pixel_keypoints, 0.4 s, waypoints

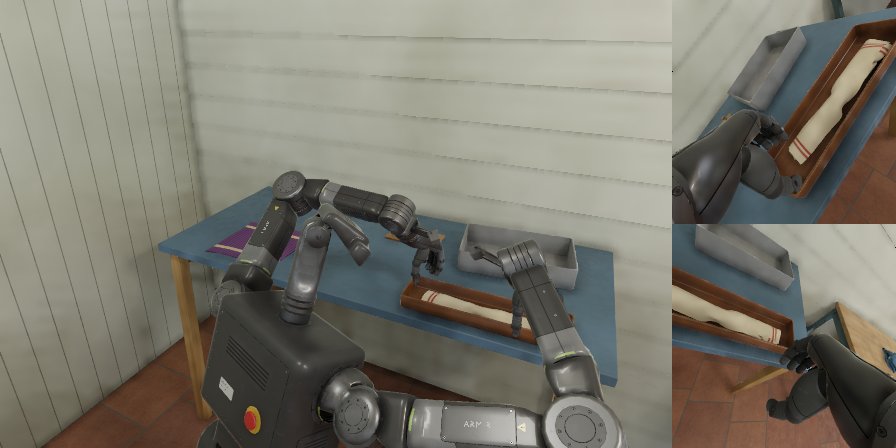R 402 212 979, 0 91 42, 76 -27 59, 53, tips 15 13 124, 21 81 125, 4 81 125, -12 82 122, -28 83 109. L 234 132 1200, 0 91 42, -80 25 -54, 53, tips 15 -13 125, 21 -81 125, 4 -81 125, -12 -81 121, -28 -84 109. Base. Camera 1570, 0 -91 -42

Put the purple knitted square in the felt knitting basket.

R697575500677659498695636502t500500500i500500500m500500500r500500500l500500500 L592513500577582498599567502t500500500i500500500m500500500r500500500l500501500 B494596545
